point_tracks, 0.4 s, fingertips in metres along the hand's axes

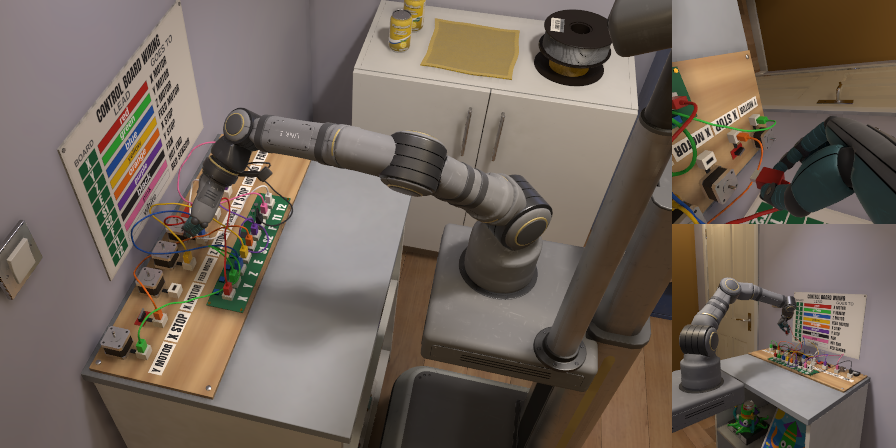R -268 6 1245, -55 44 71, -19 76 -62, 5, tips 13 27 104, 13 51 105, 6 38 53. Base. Camera 1960, 0 -68 -74
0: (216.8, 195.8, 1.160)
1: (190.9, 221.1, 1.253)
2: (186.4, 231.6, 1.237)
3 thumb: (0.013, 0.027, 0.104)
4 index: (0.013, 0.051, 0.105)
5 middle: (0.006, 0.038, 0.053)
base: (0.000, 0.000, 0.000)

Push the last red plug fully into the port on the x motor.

0: (197.3, 241.0, 1.204)
1: (170.0, 261.3, 1.293)
2: (165.8, 269.5, 1.280)
3 thumb: (0.015, 0.037, 0.100)
4 index: (0.014, 0.041, 0.102)
